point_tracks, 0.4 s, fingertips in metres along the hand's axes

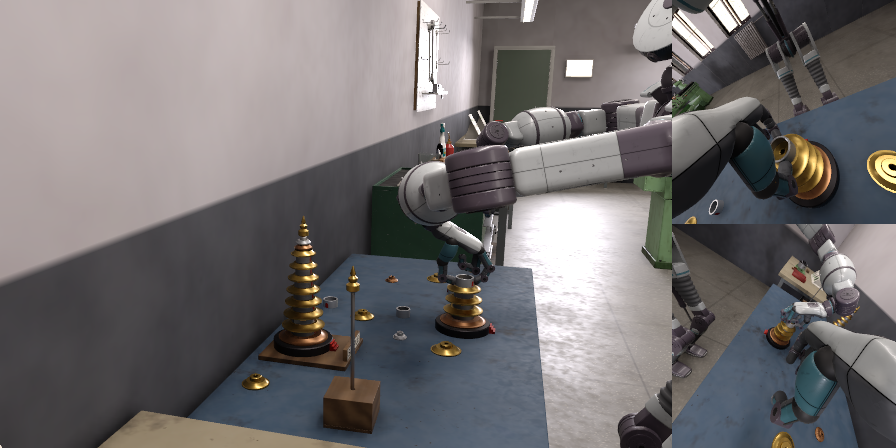R 460 -30 1880, -2 98 18, -38 16 -91, 35, tips 23 20 139, 24 96 140, 9 55 93. L 329 154 1599, 3 98 21, -100 3 2, 24, tips 24 -27 133, 25 -88 135, 9 -56 78. Base. Camera 603, 1 -98 -21
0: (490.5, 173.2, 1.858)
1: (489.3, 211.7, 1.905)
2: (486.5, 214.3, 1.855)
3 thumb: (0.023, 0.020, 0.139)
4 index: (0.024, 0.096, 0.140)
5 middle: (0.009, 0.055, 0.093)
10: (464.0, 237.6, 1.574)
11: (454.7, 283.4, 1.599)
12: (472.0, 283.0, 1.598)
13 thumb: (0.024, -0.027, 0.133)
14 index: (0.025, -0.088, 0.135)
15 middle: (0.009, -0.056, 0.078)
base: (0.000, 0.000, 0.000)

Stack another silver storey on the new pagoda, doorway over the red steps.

0: (490.5, 173.2, 1.858)
1: (489.3, 211.7, 1.904)
2: (486.5, 214.3, 1.855)
3 thumb: (0.022, 0.020, 0.140)
4 index: (0.024, 0.095, 0.141)
5 middle: (0.009, 0.054, 0.093)
10: (464.0, 238.8, 1.574)
11: (454.5, 284.5, 1.600)
12: (472.0, 284.1, 1.599)
13 thumb: (0.024, -0.026, 0.133)
14 index: (0.025, -0.089, 0.135)
